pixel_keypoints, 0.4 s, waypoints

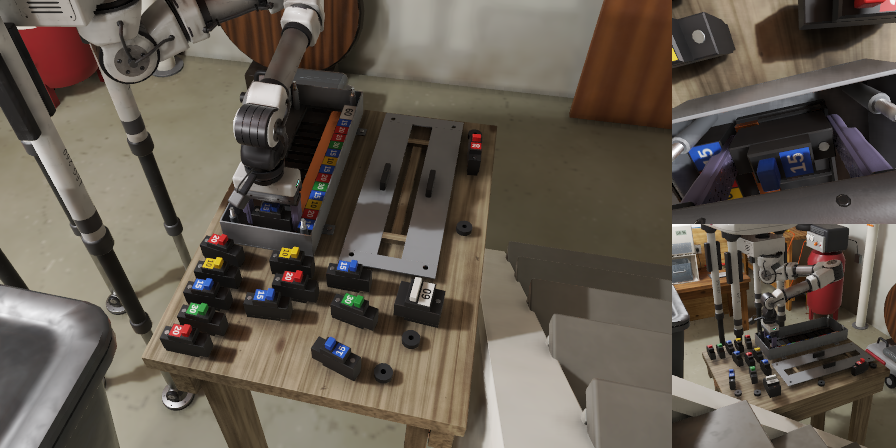R -118 -9 1118, 4 67 75, -97 -15 19, 79. Base. Camera 856, -4 -67 -74

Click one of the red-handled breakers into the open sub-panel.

R430420497465496496410483498 B500500500
